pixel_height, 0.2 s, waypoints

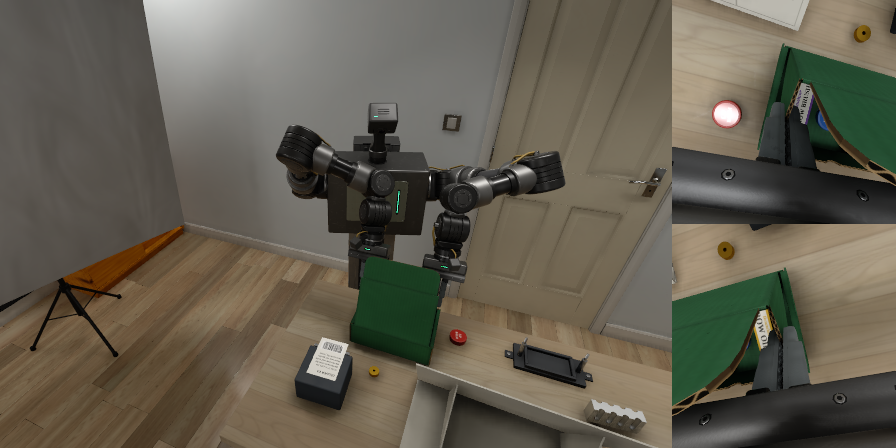R 76 706 763, -13 92 -36, -92 2 39, 2. L 268 708 688, -14 92 -37, -94 -1 33, 2. Base. Camera 871, -1 55 84, 100 1 0

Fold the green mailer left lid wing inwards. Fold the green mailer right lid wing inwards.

R365282154487500505498 L436301151488500504498 B500500500
